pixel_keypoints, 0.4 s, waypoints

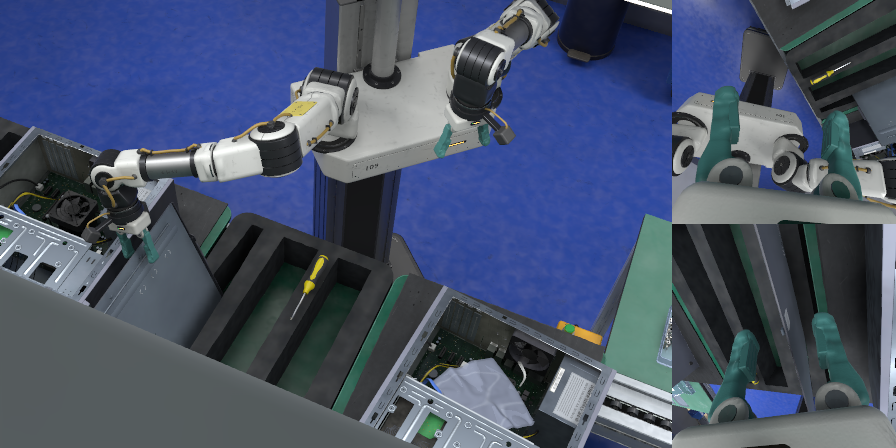R -391 57 1755, 16 82 55, -88 -14 46, 47. L 223 -141 1553, -3 60 80, -93 27 -24, 72. Camera 2534, 3 -60 -80

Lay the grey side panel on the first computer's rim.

R293497515323573515298565515 L635307500601389500647370500
